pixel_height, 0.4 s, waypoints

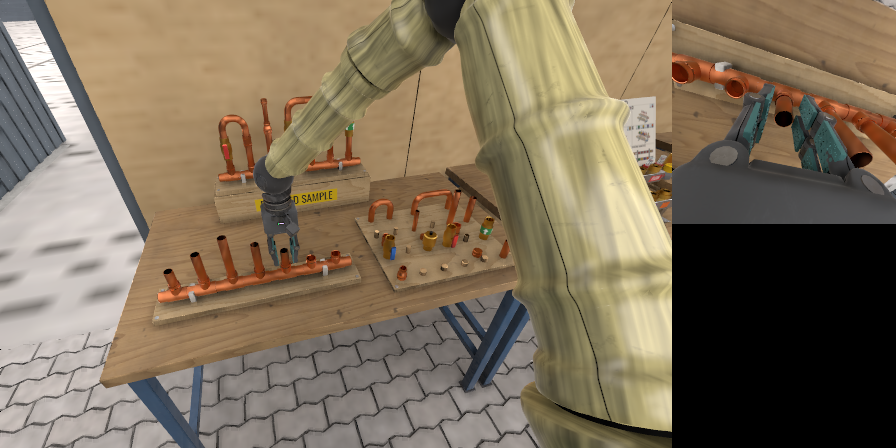R -135 547 600, 0 100 0, -96 0 -27, 35. Base. Head -14 37. Camera 649, 0 60 80, 100 0 0

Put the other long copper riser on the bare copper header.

R291237145500500500504 B500500501 E500500
